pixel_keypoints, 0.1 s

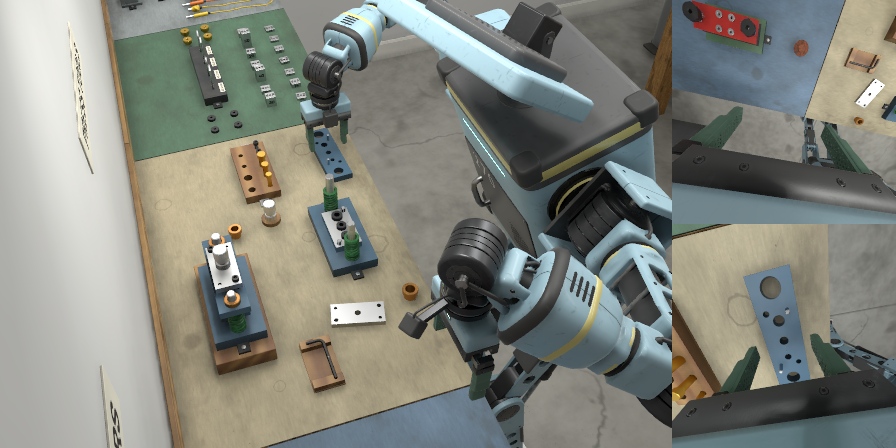R -20 -200 1773, 4 69 72, 94 -27 21, 71. L 171 183 1005, 4 69 72, -30 -68 67, 110. Base. Camera 2060, -4 -69 -72

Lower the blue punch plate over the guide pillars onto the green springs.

R489320501 L628615500 B500500500
